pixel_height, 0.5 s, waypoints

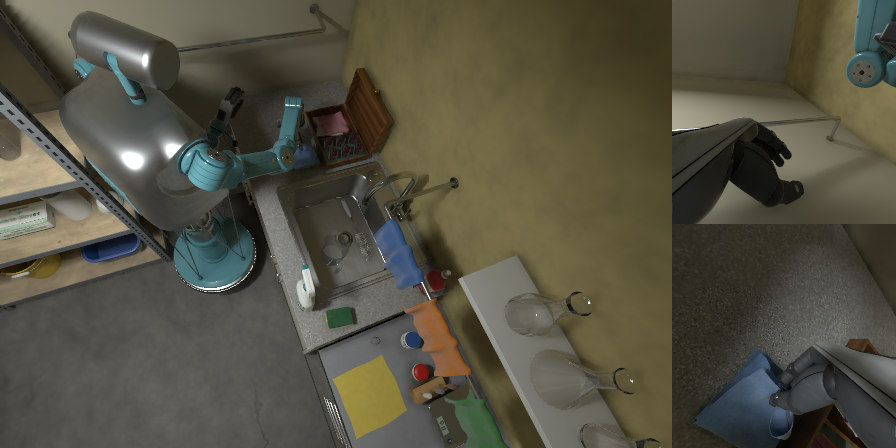R 24 1240 916, 35 75 -56, -17 63 75, 0, tips 16 39 125, 23 51 126, 4 48 126. L -234 1087 1024, 47 11 88, -6 99 -9, 34, tips 15 -22 124, 21 -71 126, 4 -71 126. Base. Camera 1278, 14 91 40, 99 -15 0

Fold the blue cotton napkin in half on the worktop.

R299146033497500498500t501517494i497488495m500494497 L240096192500500500499t500500500i500500500m500501500 B500500500
